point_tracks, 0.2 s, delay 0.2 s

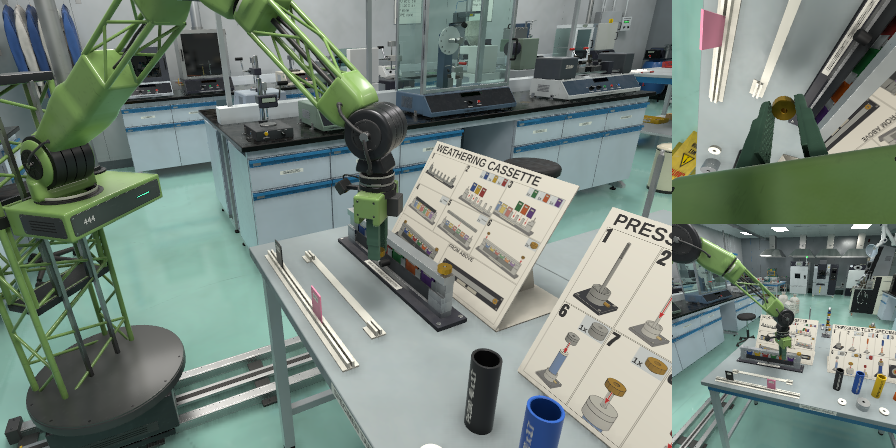R 81 61 827, 5 91 40, 43 -38 82, 27. Base. Camera 519, -4 -92 -40
0: (376.0, 196.5, 0.778)
1: (372.3, 260.1, 0.807)
2: (380.8, 249.4, 0.846)
base: (0.000, 0.000, 0.000)

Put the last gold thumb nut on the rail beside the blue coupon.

0: (369.9, 184.5, 0.836)
1: (372.1, 241.5, 0.875)
2: (369.5, 237.4, 0.893)
